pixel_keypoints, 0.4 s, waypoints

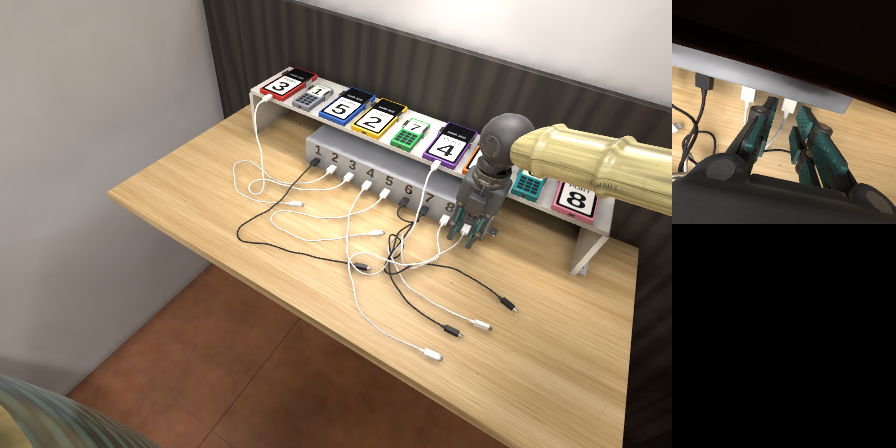R 272 16 799, -6 67 74, 84 43 -33, 27. Camera 1427, 6 -68 -73

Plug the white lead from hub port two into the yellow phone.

R648440479616496483640513480
